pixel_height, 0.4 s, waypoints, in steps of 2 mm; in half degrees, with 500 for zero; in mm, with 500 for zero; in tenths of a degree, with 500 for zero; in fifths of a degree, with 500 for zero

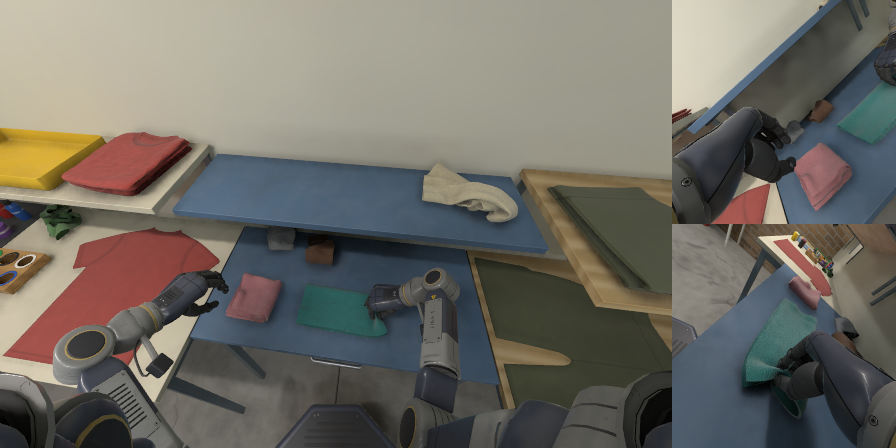R 121 745 298, -10 99 2, -98 -10 15, 0, tips 15 37 124, 22 53 126, 1 51 125, -13 47 122, -28 49 110. L -280 555 266, 20 91 37, -43 42 -80, 21, tips 15 -29 124, 21 -64 125, 4 -65 125, -13 -65 122, -28 -67 110. Base. Head 0 48. Camera 1566, 0 74 67, 100 0 0

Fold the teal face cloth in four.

R371311421504503494500t505540479i497476489m504488494l500500500 L217295506500500500501t501501500i500499499m500500500r500500500l500500500 B500500500 E500501
